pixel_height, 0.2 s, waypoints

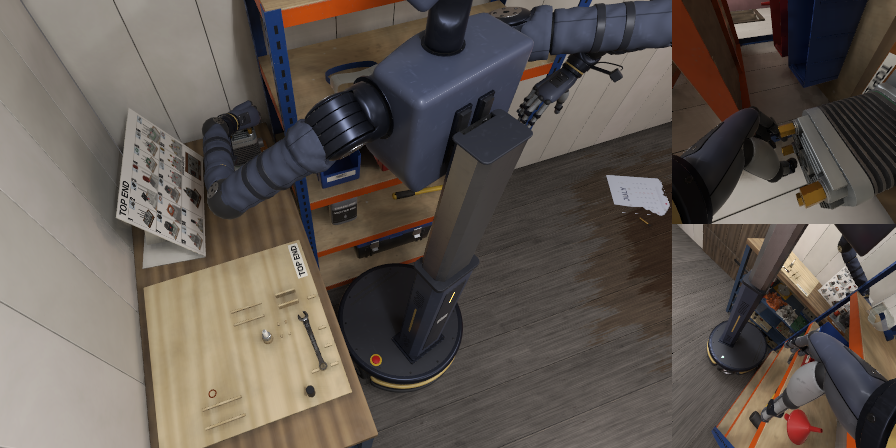R 577 893 954, 0 100 0, -88 0 -47, 96, tips 15 -12 123, 21 106 124, 4 106 125, -13 107 122, -28 104 102. L -328 953 1056, -31 54 78, -93 -1 -37, 17, tips 15 -24 124, 15 -70 126, 7 -43 74, -10 -41 66, -22 -39 60. Base. Camera 1135, -3 83 55, 100 4 0

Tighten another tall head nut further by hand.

R541116242i500500500m500500500r500500500 L245116183496484498499t500500500i500500500m500500499r500500500l500500500
